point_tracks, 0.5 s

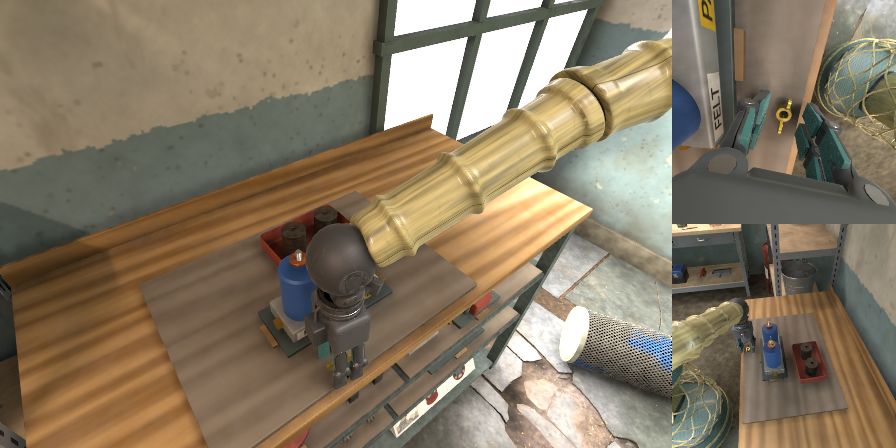R 5 219 596, -1 77 64, 48 57 -67, 45. Camera 593, 1 -76 -65
0: (339.1, 313.4, 0.519)
1: (328.9, 342.8, 0.618)
2: (348.1, 375.4, 0.574)

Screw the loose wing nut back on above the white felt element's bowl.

0: (339.7, 315.1, 0.522)
1: (334.3, 352.5, 0.610)
2: (343.1, 367.3, 0.590)
